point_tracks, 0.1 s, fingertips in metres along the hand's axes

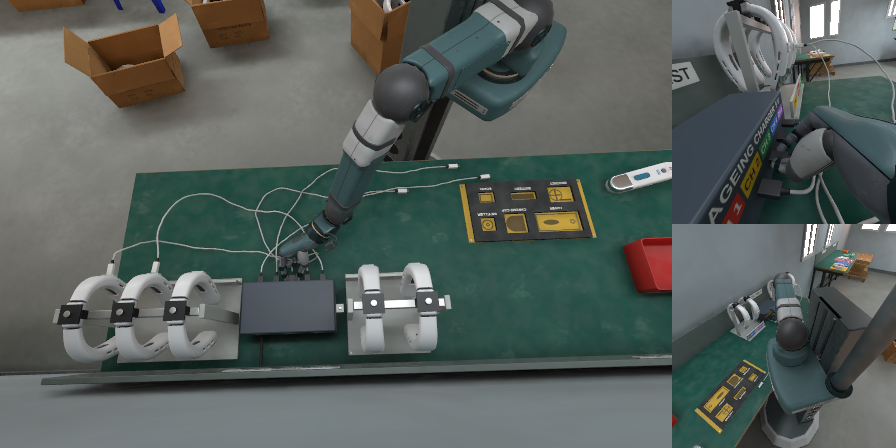R -121 150 960, -8 93 37, -99 -10 5, 2, tips 13 36 123, 15 61 126, 7 45 62. Base. Camera 989, -3 -33 -94
0: (292.8, 237.6, 0.916)
1: (295.5, 277.2, 0.959)
2: (287.5, 276.3, 0.960)
3 thumb: (0.013, 0.036, 0.123)
4 index: (0.015, 0.061, 0.126)
5 middle: (0.007, 0.045, 0.062)
base: (0.000, 0.000, 0.000)

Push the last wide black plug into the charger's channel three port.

0: (292.8, 239.6, 0.916)
1: (295.1, 279.2, 0.959)
2: (288.0, 278.5, 0.960)
3 thumb: (0.020, 0.070, 0.106)
4 index: (0.023, 0.024, 0.106)
